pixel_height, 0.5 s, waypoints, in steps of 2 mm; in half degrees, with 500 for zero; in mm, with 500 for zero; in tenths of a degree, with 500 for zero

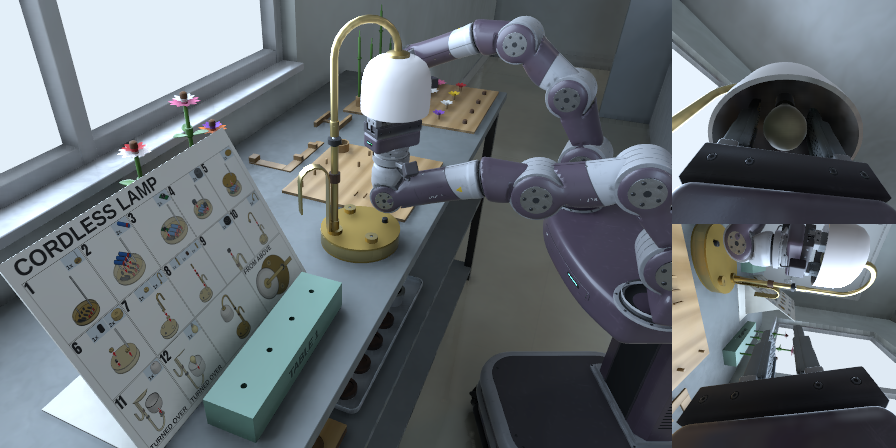R 90 404 1142, -42 6 -91, 26 -95 -18, 27. L 103 300 913, -1 -100 1, 88 0 47, 60. Base. Camera 1421, 0 55 84, 100 0 0

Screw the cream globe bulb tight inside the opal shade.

R376092508500500500500 L396079561501623500500 B500500500
